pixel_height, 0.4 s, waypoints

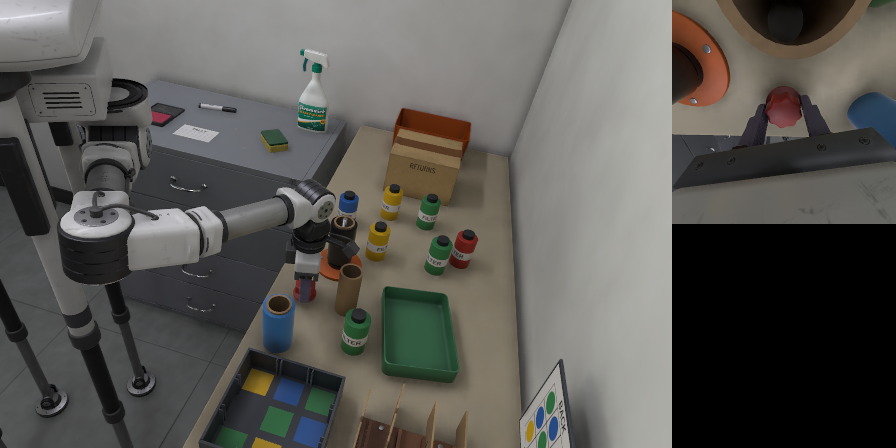R 10 711 687, 0 100 -1, -1 -1 -100, 45. Base. Camera 742, 7 61 79, 99 -11 0

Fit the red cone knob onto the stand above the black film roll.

R304284038500500500486 B500500500
